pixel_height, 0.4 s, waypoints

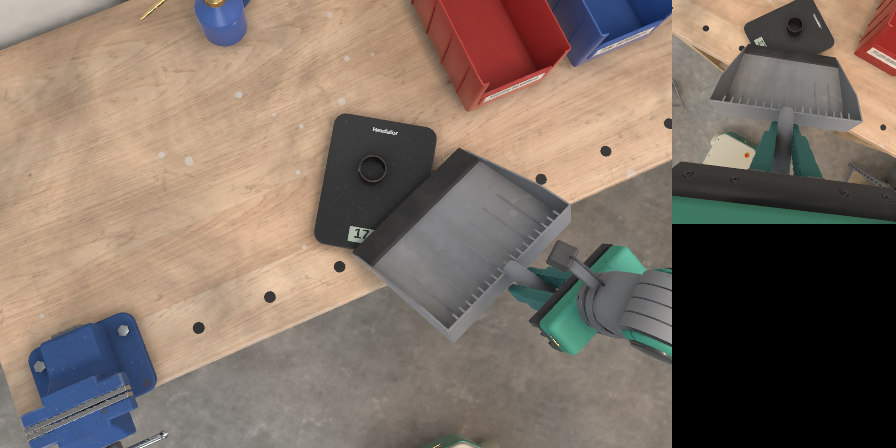R 267 878 80, -19 96 19, 71 0 70, 22. Camera 1041, 1 98 18, 100 -1 0

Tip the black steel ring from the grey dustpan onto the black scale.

R508282176507491508479
